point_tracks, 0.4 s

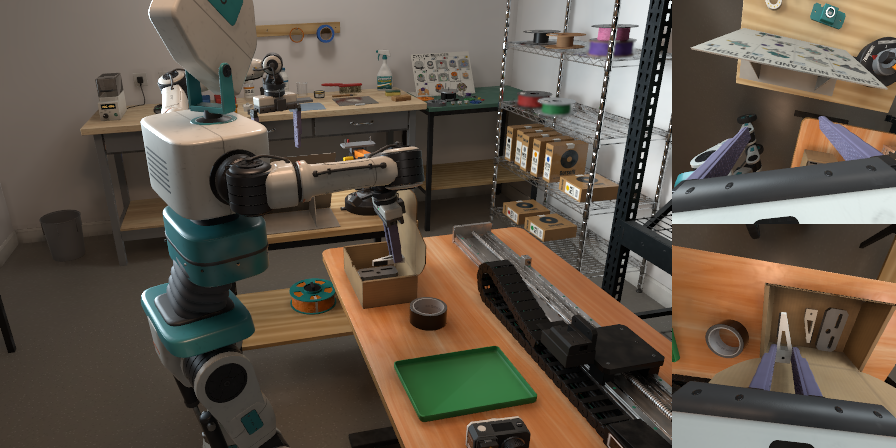R 165 86 1577, 20 89 41, -21 -37 91, 27. L -184 -247 1821, 3 92 39, 86 -23 47, 128. Base. Camera 825, -3 -92 -39
0: (387.7, 215.2, 1.528)
1: (397.3, 257.6, 1.556)
2: (392.2, 250.5, 1.598)
10: (274.9, 108.5, 1.774)
11: (298.1, 142.2, 1.856)
12: (256.4, 149.8, 1.787)
base: (0.000, 0.000, 0.000)

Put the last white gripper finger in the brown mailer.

0: (387.9, 214.7, 1.532)
1: (396.2, 254.7, 1.573)
2: (394.0, 251.7, 1.592)
10: (274.9, 108.4, 1.774)
11: (298.1, 142.2, 1.855)
12: (256.3, 149.7, 1.786)
